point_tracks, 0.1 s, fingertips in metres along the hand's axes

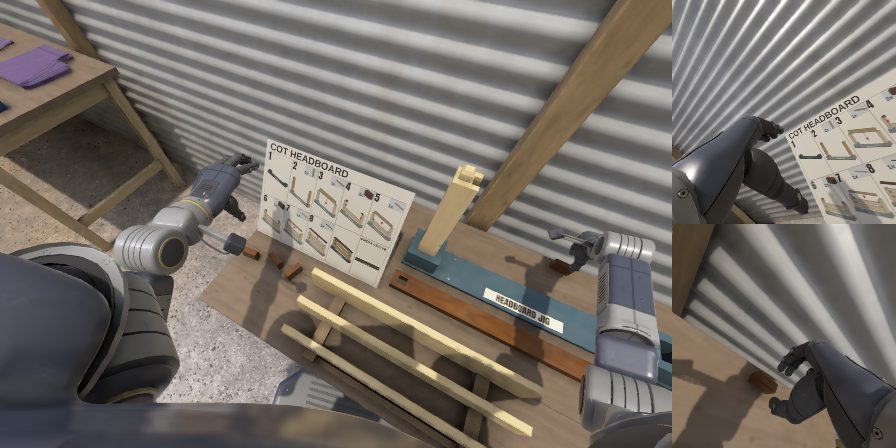R 655 99 737, 20 63 75, 58 -69 42, 40, tips 15 19 124, 23 74 125, 6 75 125, -10 40 66, -21 39 60. L -193 -71 581, 14 0 99, -21 98 3, 96, tips 15 12 123, 21 -106 124, 4 -106 125, -13 -107 122, -28 -104 102. Base. Camera 1449, 0 -55 -83
0: (597.5, 233.0, 0.647)
1: (571.5, 267.6, 0.724)
2: (576.1, 251.1, 0.750)
3 thumb: (0.015, 0.019, 0.124)
4 index: (0.023, 0.074, 0.125)
5 middle: (0.006, 0.075, 0.125)
6 ring: (-0.010, 0.040, 0.066)
7 little: (-0.021, 0.039, 0.060)
10: (213.3, 181.8, 0.463)
11: (240.5, 216.3, 0.583)
12: (251.3, 163.7, 0.580)
13 thumb: (0.015, 0.012, 0.123)
14 index: (0.021, -0.106, 0.124)
15 middle: (0.004, -0.106, 0.125)
16 ring: (-0.013, -0.107, 0.122)
17 little: (-0.028, -0.104, 0.102)
base: (0.000, 0.000, 0.000)

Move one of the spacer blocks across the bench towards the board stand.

0: (595.2, 229.8, 0.659)
1: (571.8, 265.6, 0.732)
2: (576.3, 249.9, 0.758)
7 little: (-0.020, 0.039, 0.060)
10: (213.0, 182.0, 0.462)
11: (240.4, 216.4, 0.583)
12: (251.1, 163.8, 0.579)
